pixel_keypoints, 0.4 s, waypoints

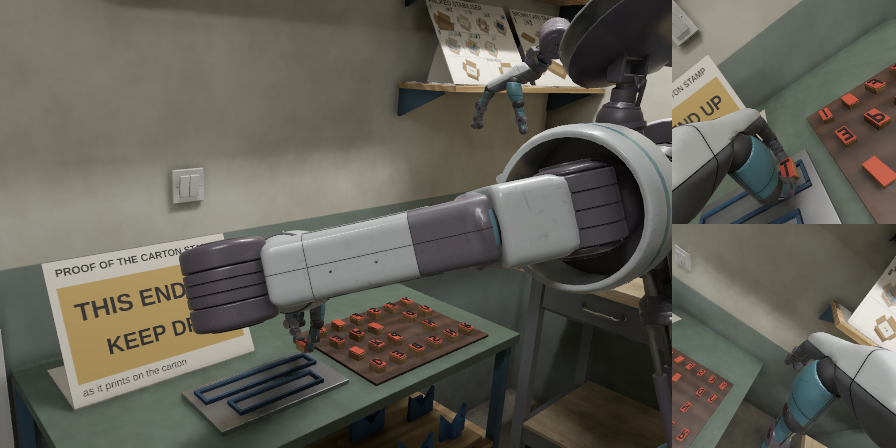R 437 -264 1545, -4 96 26, -66 -23 71, 119, tips 21 -14 152, 30 130 154, 6 130 155. L -77 266 1332, -4 96 26, 66 22 -71, 16, tips 21 -31 153, 23 -81 155, 9 -56 79. Base. Camera 1500, 4 -96 -26

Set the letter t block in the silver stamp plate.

R667282500 L467602501469676505463671497t501488497i501512497m500501501 B500500500
